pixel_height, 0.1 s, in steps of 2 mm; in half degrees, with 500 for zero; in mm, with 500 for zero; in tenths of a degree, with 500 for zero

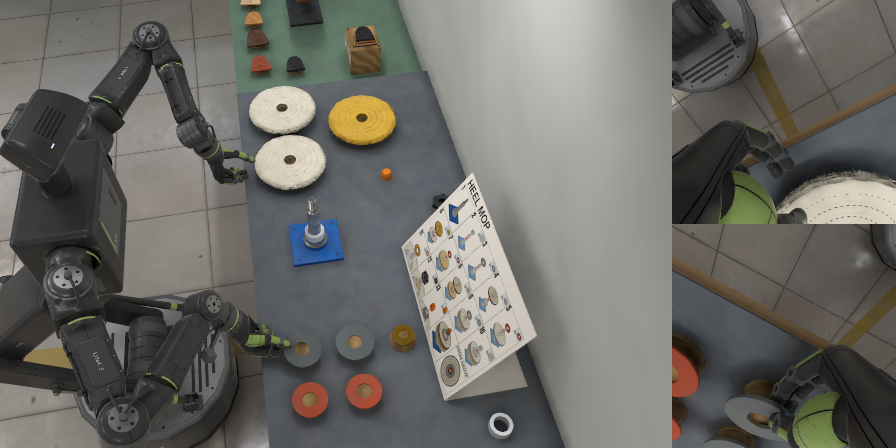R -144 1341 651, 97 24 -3, -24 97 1, 0, tips 15 40 124, 25 55 125, 5 55 125, -10 40 60, -21 39 54. L -276 1327 1187, 82 50 27, 48 -86 16, 38, tips 15 -21 124, 24 -73 125, 6 -73 125, -10 -40 66, -22 -39 60. Base. Camera 2182, -2 80 60, 100 2 0

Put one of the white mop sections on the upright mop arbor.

R284343427501496490500t502519492i496489496m500490495r500501497l500500498 L246166428500500500501t500500500i500500500m500500500r500500500l500500500 B500500500
